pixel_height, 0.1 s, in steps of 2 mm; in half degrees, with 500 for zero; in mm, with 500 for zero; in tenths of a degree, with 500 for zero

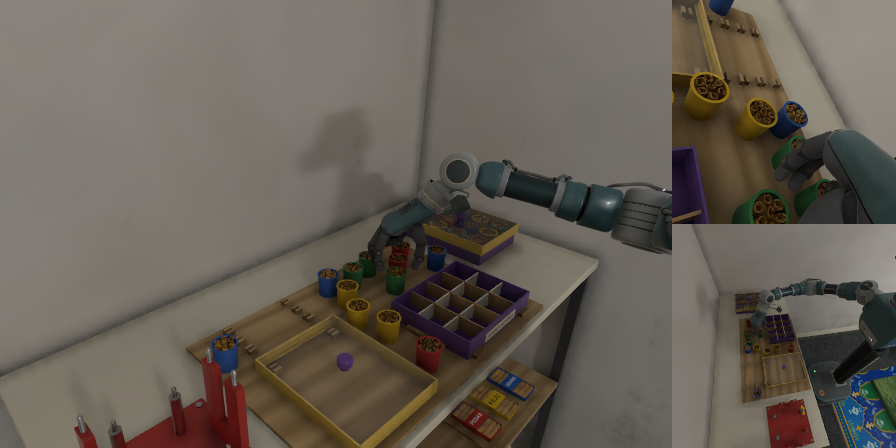R 134 488 844, 0 100 0, -100 0 1, 53, tips 15 13 125, 24 81 126, 6 81 125, -10 40 66, -22 39 60. Base. Camera 1412, 1 43 90, 100 -2 0

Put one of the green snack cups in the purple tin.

R397269455500500500490t500505500i500494500m500495500r500500500l500500500 B500500500
